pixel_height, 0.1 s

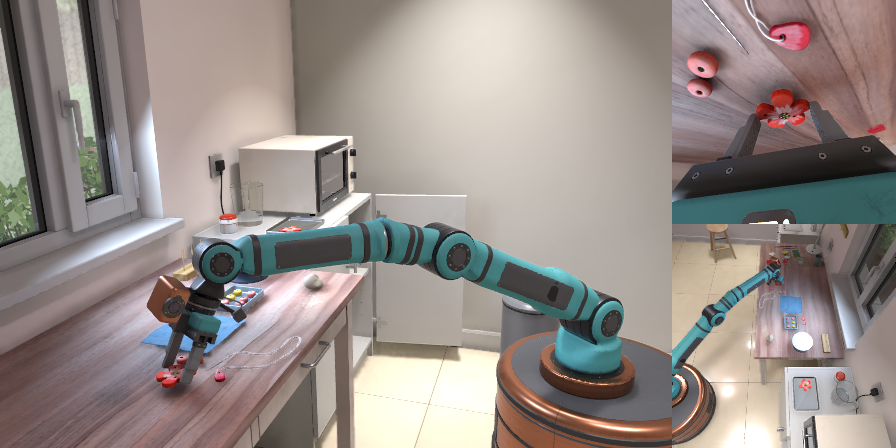R -323 557 1001, -35 88 -30, 66 0 -75, 69. Camera 595, -1 26 97, 100 3 0

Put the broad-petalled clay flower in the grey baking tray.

R187335091499502500496
